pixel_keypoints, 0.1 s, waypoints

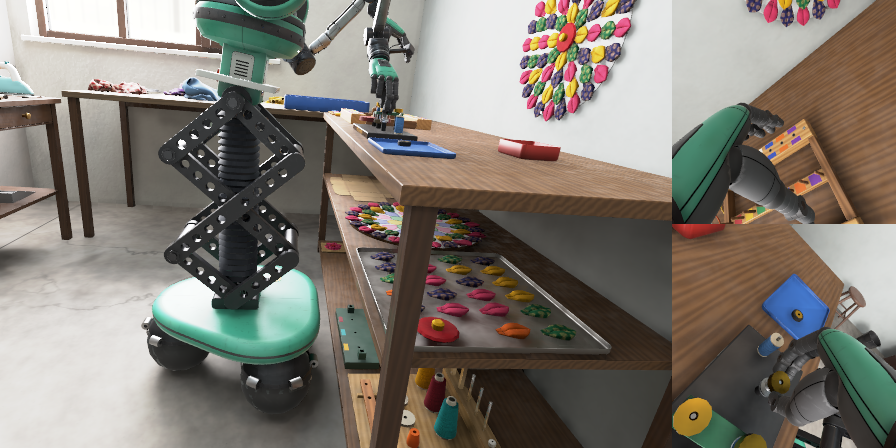R 140 -330 1140, -8 95 31, 22 33 -92, 20, tips 15 30 124, 24 65 125, 6 65 125, -10 43 56, -22 42 51. L 209 -613 1470, -9 95 31, -99 -5 -12, 96, tips 15 12 123, 21 -106 124, 4 -106 125, -13 -107 122, -28 -104 102. Base. Camera 916, 9 -95 -31

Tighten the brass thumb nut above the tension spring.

R553259500547326504547327496t500498500i500501500m500502500r500501500l501499501 L560197499 B500500500
